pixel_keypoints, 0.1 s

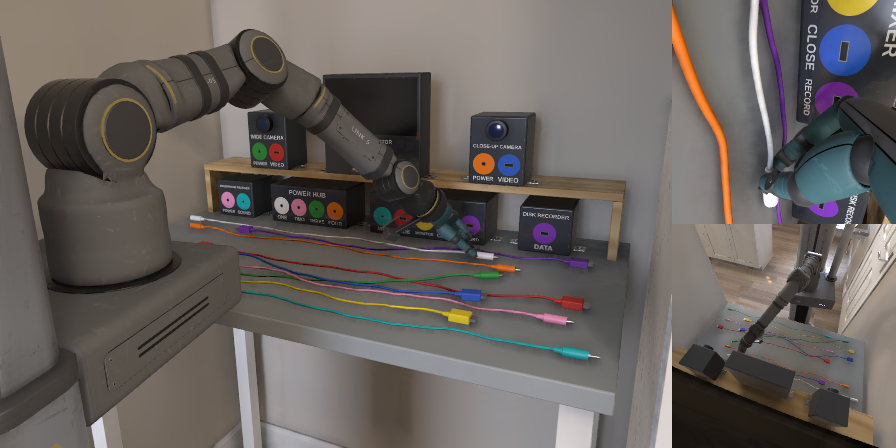R 253 51 1052, 65 75 -6, 35 -23 91, 0, tips 13 34 105, 14 48 106, 5 37 58. Base. Camera 363, -3 -96 -28

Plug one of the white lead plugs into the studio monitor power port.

R592455496t501506498i501492497m500500498
